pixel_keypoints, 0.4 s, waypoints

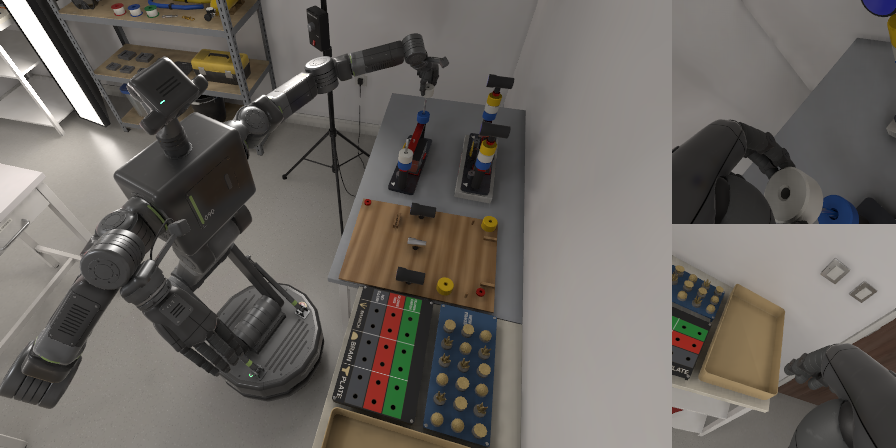R -222 202 712, 5 62 79, 84 40 -36, 96, tips 15 -12 123, 21 106 124, 4 106 125, -13 107 122, -28 104 102. L 334 -496 1461, 7 62 78, -59 66 -47, 38, tips 14 -19 124, 24 -72 125, 6 -71 125, -10 -43 56, -22 -41 51. Base. Camera 1126, -5 -61 -79

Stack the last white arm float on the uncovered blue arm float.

R353622500353644500400692500 L592263516586312518591303513t503474494i498514497m500512496r500500500l501501501 B500500500
